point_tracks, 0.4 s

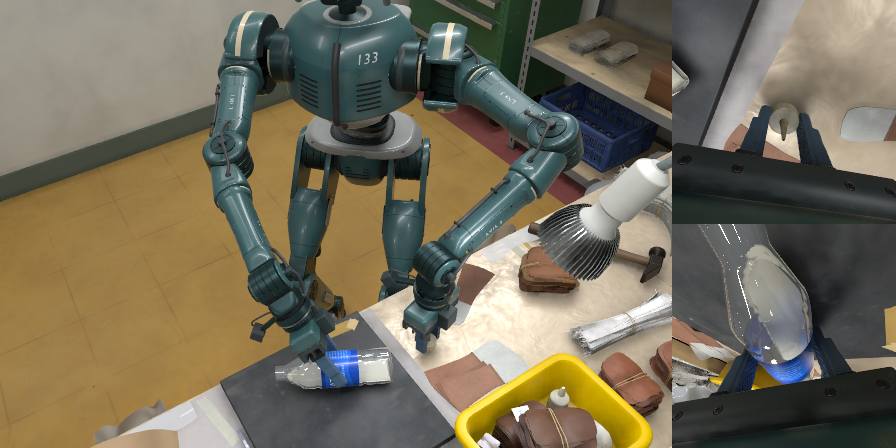R 3 257 1088, 54 77 35, -5 -38 92, 59. L 175 220 1159, 4 73 68, 66 -53 53, 31. Camera 1733, -5 -73 -68
0: (299.2, 319.2, 1.046)
1: (338.2, 380.6, 1.051)
2: (335.7, 354.2, 1.124)
10: (431.2, 297.3, 1.078)
11: (434.7, 330.0, 1.173)
12: (419.0, 346.9, 1.145)

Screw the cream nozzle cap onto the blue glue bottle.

0: (310.6, 290.8, 1.008)
1: (339.1, 358.8, 1.019)
2: (328.6, 339.7, 1.083)
10: (431.1, 271.9, 1.028)
11: (429.4, 312.8, 1.116)
12: (424.0, 320.0, 1.104)
